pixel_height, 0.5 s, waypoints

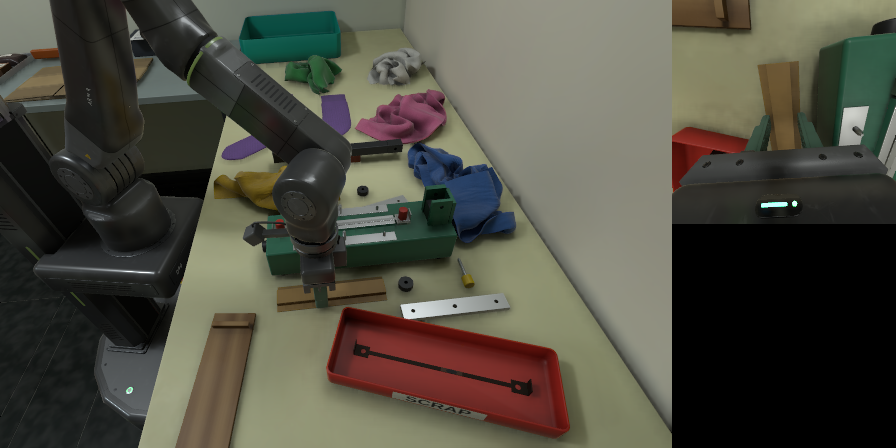R -47 514 354, 0 100 0, -10 0 99, 38. Base. Camera 529, -3 71 71, 100 4 0

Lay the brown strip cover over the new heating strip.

R320288016500500499491 B500501500
